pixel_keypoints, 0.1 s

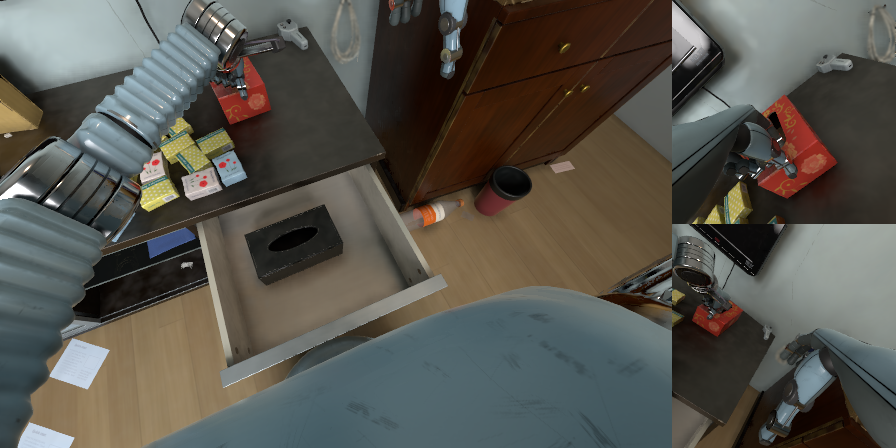R 123 -264 380, 0 43 90, -39 -83 39, 108, tips 16 23 126, 25 155 127, 7 155 127, -11 156 122, -28 156 103. L -222 -313 622, 4 49 87, 45 77 -46, 3, tips 18 -69 127, 17 -110 127, 7 -69 79, -9 -62 65, -21 -61 56. Camera 1088, 0 -42 -91

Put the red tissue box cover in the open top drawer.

R620093498610262499564186499 L378194463402288472399282467t499494499i501509499m501501497r499500496l500500497
